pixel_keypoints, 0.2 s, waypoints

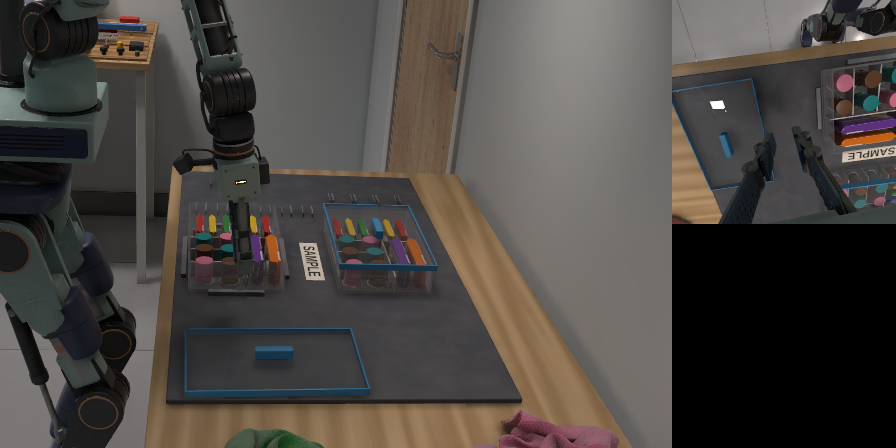R -152 52 1558, 3 90 44, -25 -42 87, 30. Base. Camera 822, 8 -91 -41

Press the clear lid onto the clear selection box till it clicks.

R416464475420577474416556475 B500500500
